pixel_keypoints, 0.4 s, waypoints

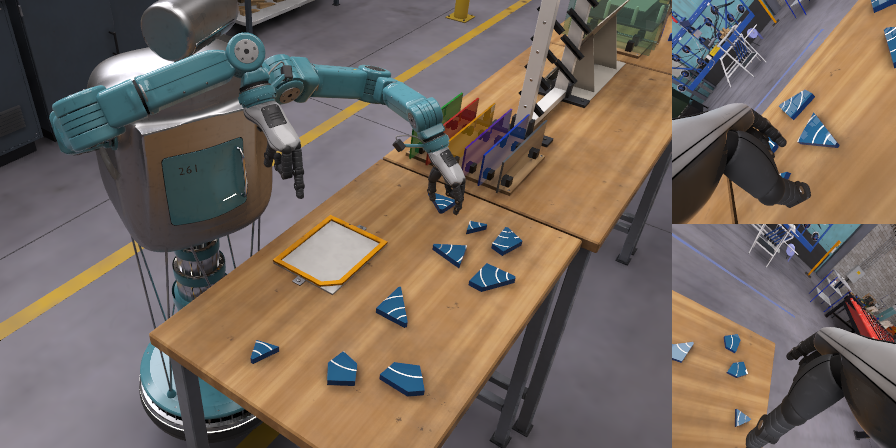R -95 -86 1179, -3 79 61, 54 53 -65, 72, tips 15 -12 123, 15 106 124, 6 44 75. L 266 -51 1593, -2 79 62, -69 -46 56, 38, tips 15 -11 124, 15 -83 126, 6 -44 74. Base. Camera 1028, 3 -79 -61

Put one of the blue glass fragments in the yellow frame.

R446341500435411498459446501t500500500i500500500m500500499 L601403530585462518607464537t500500500i500500499m500500500
